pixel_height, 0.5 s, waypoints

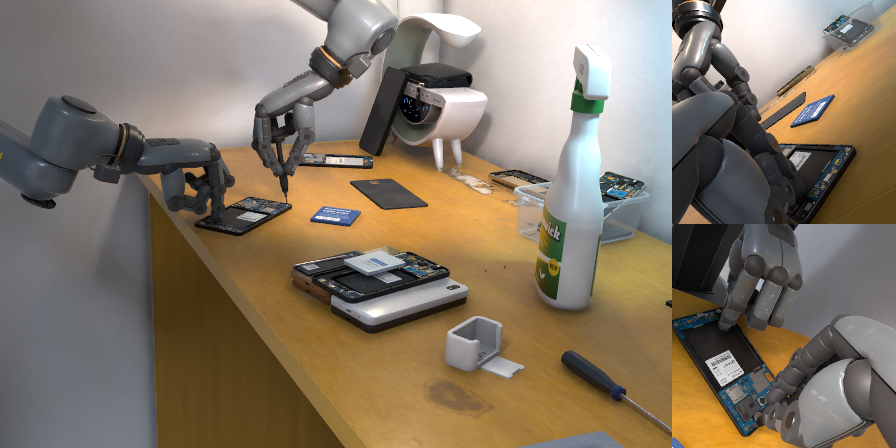R -61 314 1161, 0 100 1, -100 0 4, 0, tips 19 39 122, 24 54 124, 6 55 124, -14 43 56. L -142 361 1089, 43 88 22, -77 48 -41, 0, tips 23 -44 81, 23 -39 120, 6 -44 75, -13 -40 67. Base. Camera 377, 1 32 95, 100 -4 0

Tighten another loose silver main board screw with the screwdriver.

R285166059499556501500t501520491i499489495m500488493r500500500 L217214009500500501500t500500499i500503498m500500501r500500500 B500500500
